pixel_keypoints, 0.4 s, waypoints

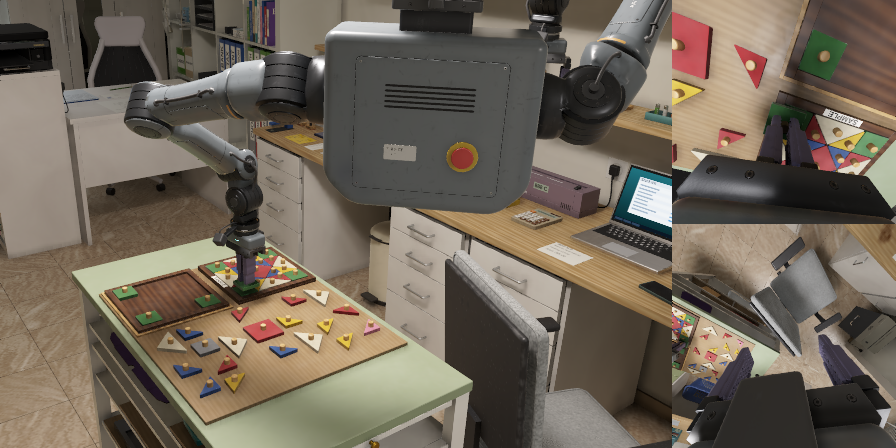R 452 -293 1589, -2 92 39, 99 9 -15, 94. L -220 131 1738, -2 92 39, -70 -29 65, 11. Base. Camera 866, 2 -92 -39

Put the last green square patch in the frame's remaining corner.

R705224500 L359495530359557527363562532 B500500500
